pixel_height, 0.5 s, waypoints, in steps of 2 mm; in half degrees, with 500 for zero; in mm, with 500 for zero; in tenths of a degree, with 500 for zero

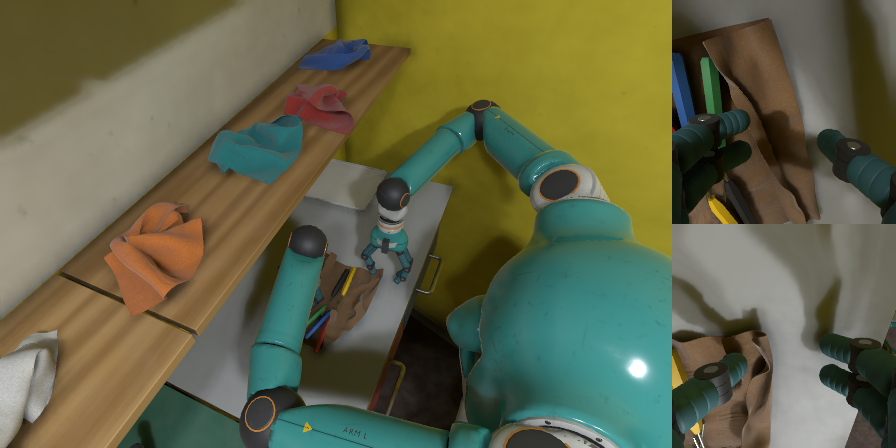R 66 812 618, -6 99 -14, 94 1 -33, 48, tips 0 -33 146, 12 32 147, -12 32 147. L -146 766 536, -23 95 22, -68 -32 66, 44, tips 0 31 146, 12 -30 147, -12 -30 146. Base. Camera 1659, -5 71 70, 100 7 0

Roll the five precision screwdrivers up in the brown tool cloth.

R385271423500500500499t500500500i500500500m500500500 L292298445499507499499t500501500i500500499m500500500 B500500500
